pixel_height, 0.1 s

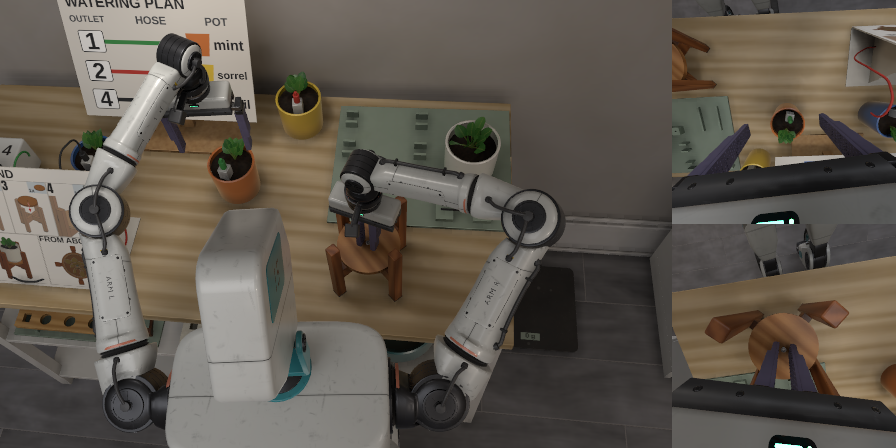R -32 1224 642, 0 100 0, -92 0 40, 19. L -337 1102 818, 0 100 0, -100 0 1, 128. Base. Camera 1354, -7 87 49, 100 8 0

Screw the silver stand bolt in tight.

R367240131500445500500 L214143252
